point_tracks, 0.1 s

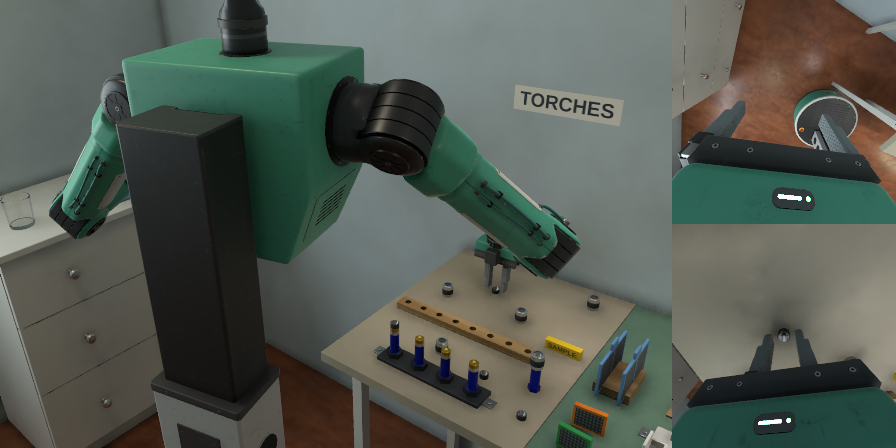R 407 153 1603, 4 90 44, 75 27 -60, 32. L -367 -76 1705, 4 90 44, 89 17 -42, 110. Base. Camera 1661, -4 -90 -44
0: (499.0, 241.4, 1.550)
1: (486.1, 279.8, 1.618)
2: (504.6, 286.5, 1.587)
10: (193.3, 152.6, 1.652)
11: (218.8, 198.4, 1.677)
12: (180.3, 191.1, 1.732)
base: (0.000, 0.000, 0.000)

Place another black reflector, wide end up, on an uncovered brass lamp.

0: (498.6, 244.9, 1.554)
1: (485.7, 283.1, 1.623)
2: (504.2, 289.8, 1.591)
10: (193.3, 152.6, 1.653)
11: (218.8, 198.4, 1.677)
12: (180.3, 191.1, 1.732)
